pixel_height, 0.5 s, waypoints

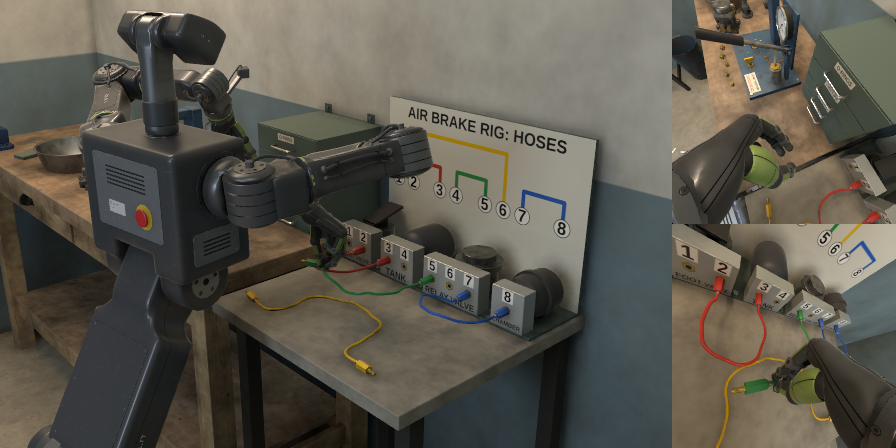R -32 703 1603, -12 99 -10, 98 13 15, 0, tips 16 39 125, 25 51 126, 6 51 125, -10 43 56, -22 42 51. L -210 523 1814, 60 80 2, 55 -40 -73, 16, tips 15 -31 125, 24 -62 126, 6 -62 125, -10 -40 66, -21 -39 60. Base. Camera 816, 0 36 93, 100 1 0

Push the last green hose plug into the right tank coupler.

R337255132494541509500t507550467i489474486m498477484r500500500l500500500 L249157293500500500501t500500500i500499500m500500500r500500500l499500500 B500500500
